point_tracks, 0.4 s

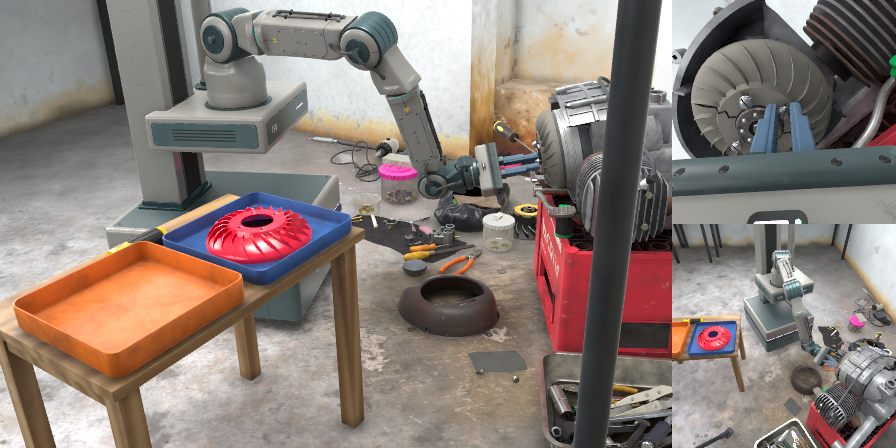R 436 -137 1577, 96 -16 -22, 8 93 -35, 12. Base. Camera 952, -6 -91 -42
0: (477.6, 171.0, 1.603)
1: (530.8, 154.7, 1.583)
2: (533.4, 167.9, 1.572)
base: (0.000, 0.000, 0.000)

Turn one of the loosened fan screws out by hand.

0: (477.5, 170.7, 1.604)
1: (531.6, 160.9, 1.592)
2: (532.7, 162.8, 1.565)
